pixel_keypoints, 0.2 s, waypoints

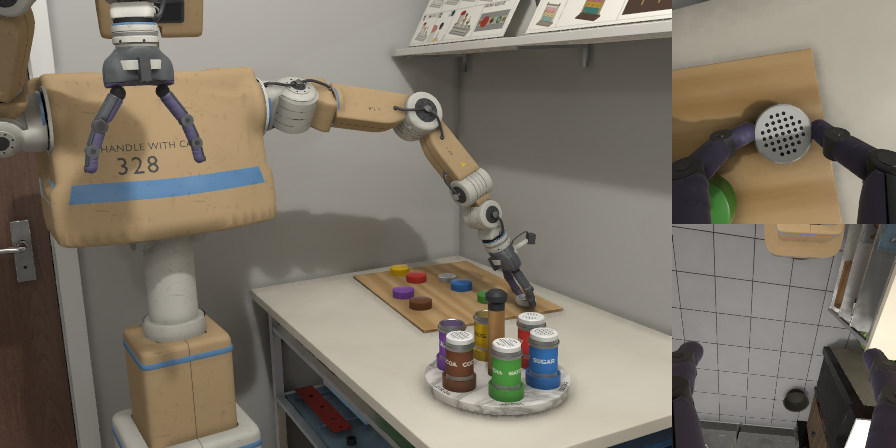R -259 -91 964, 4 98 21, 88 -13 46, 126, tips 0 -74 146, 0 74 147. L 449 174 1666, 49 83 27, 19 20 -96, 41, tips 0 28 146, 0 -29 146. Base. Camera 568, -4 -98 -21

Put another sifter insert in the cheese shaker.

R302266500257407500363393500 L662535484688603486680594478t500487497i500518495 B500500500
